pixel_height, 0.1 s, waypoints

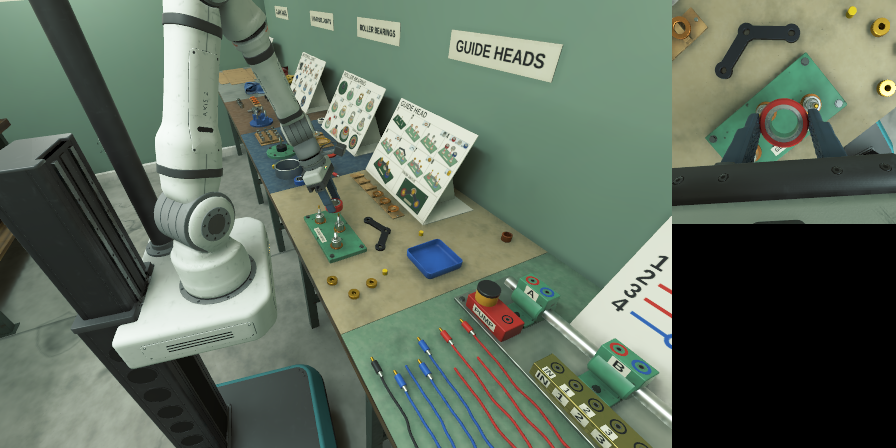R -38 503 782, 34 94 -7, -21 0 -98, 49. Base. Camera 637, -4 59 80, 100 6 0

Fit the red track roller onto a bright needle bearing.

R320194121500496501489
